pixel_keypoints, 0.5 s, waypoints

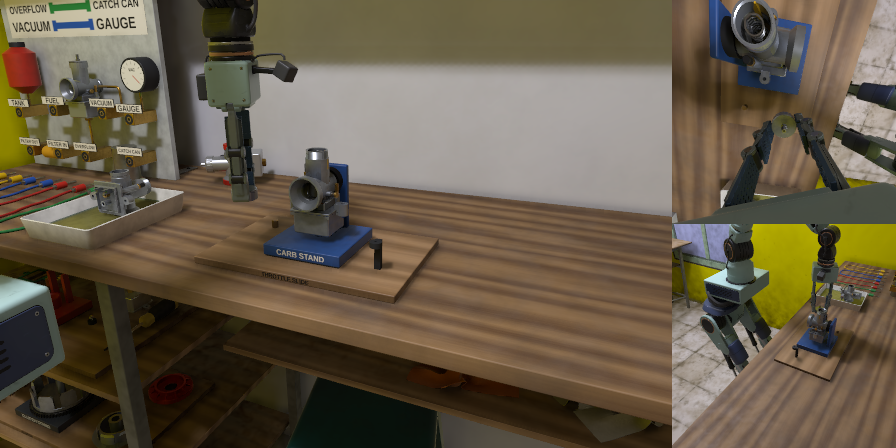R -144 -63 792, 2 94 35, -1 35 -94, 39. Camera 328, -2 -94 -34

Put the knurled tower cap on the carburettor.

R441224450440349444453356460
